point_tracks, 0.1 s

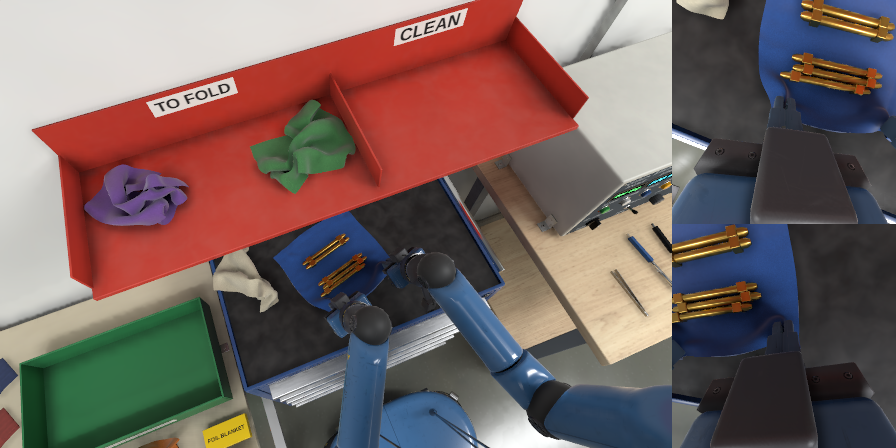R 135 104 1016, -29 4 96, 78 -57 26, 3. L 1 199 970, -29 3 96, 78 -56 26, 4. Base. Camera 991, -2 -44 -90
0: (410.8, 267.1, 0.901)
1: (385.0, 266.9, 1.013)
2: (391.9, 261.4, 1.019)
10: (351.8, 314.7, 0.855)
11: (339.3, 302.5, 0.973)
12: (331.6, 308.6, 0.967)
base: (0.000, 0.000, 0.000)

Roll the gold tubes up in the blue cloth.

0: (407.0, 261.4, 0.897)
1: (382.9, 264.1, 1.009)
2: (389.9, 258.5, 1.015)
10: (348.3, 308.4, 0.850)
11: (337.2, 299.1, 0.969)
12: (329.5, 305.3, 0.962)
